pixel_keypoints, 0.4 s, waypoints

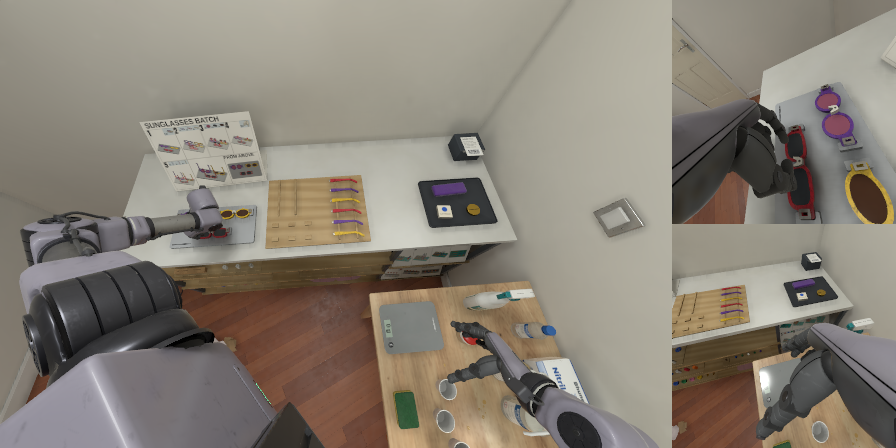R 268 282 512, -57 38 73, 44 -61 66, 96, tips 15 -12 123, 26 105 124, 5 106 125, -16 106 122, -40 102 103. L -519 15 910, 3 29 96, 92 -38 8, 12, tips 15 -28 111, 23 -66 115, 5 -43 74, -11 -40 66, -27 -37 59. Base. Head 46 65. Camera 1727, 0 -42 -91

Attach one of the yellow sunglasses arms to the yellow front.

R679690499t500500500i500500500r500500500 L349490500380498503358510498t500539512i503464510m500500500r500500500l500500500 B500500500
